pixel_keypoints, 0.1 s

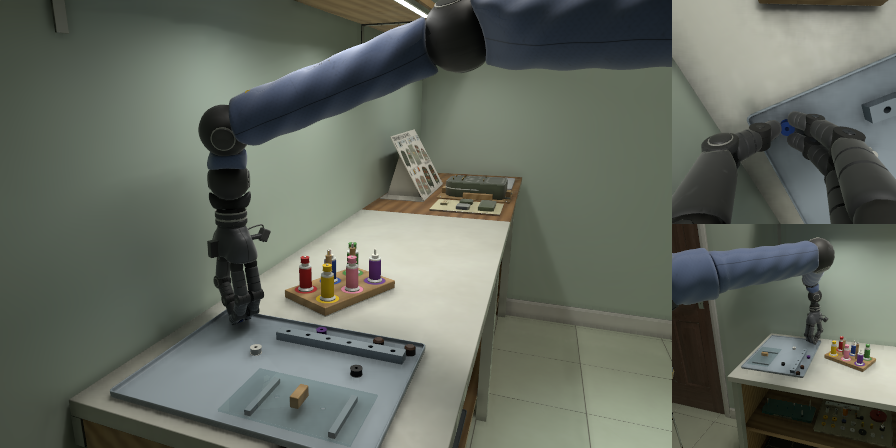R -198 171 993, 0 96 27, 65 21 -73, 7, tips 0 -15 177, 15 14 178, -15 15 178. Base. Camera 450, -1 -97 -26

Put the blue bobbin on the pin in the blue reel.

R398528498399611496404615501t500506498i500495498m500495498
